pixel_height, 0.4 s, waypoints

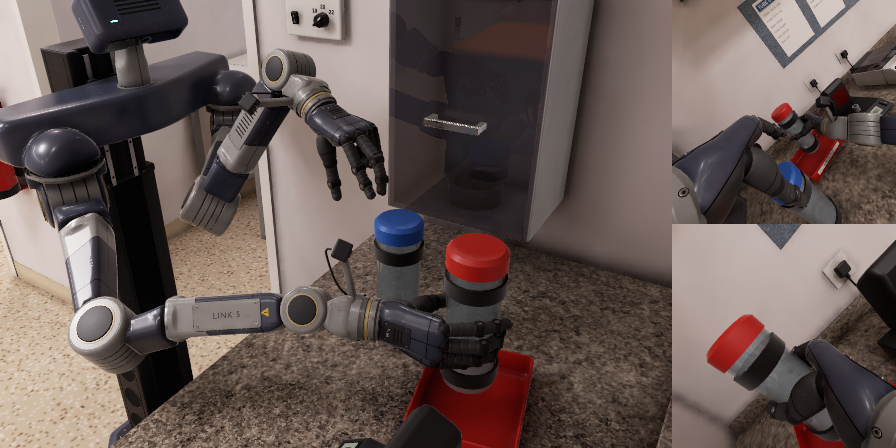R 179 510 675, 92 5 38, 38 -3 -92, 57, tips 15 12 124, 21 88 128, 4 80 125, -13 84 122, -28 87 109. L 15 405 847, 25 91 -33, -54 41 73, 91, tips 15 7 124, 23 -96 127, 7 -101 125, -10 -40 66, -22 -39 59. Camera 676, -2 48 88, 100 3 0

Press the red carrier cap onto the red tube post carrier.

R481318155499501500485t500535492i500494500m501482496r500495500l502496501 L354189271500500500501t500500500i500496498m500500500r500500500l500500499
